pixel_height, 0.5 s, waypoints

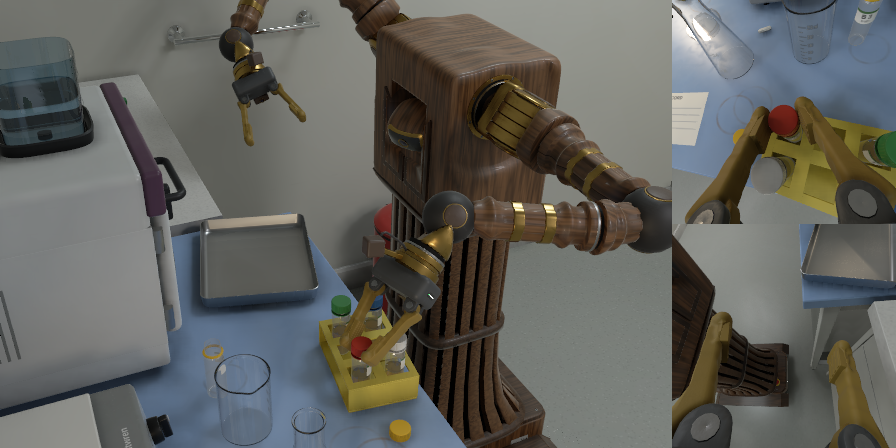R -119 648 1412, 41 57 -71, -90 35 -25, 100. L 38 674 778, -56 65 -52, -67 0 74, 24. Camera 763, 0 53 85, 100 -1 0

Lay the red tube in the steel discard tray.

R274126115 L362343092499501501476
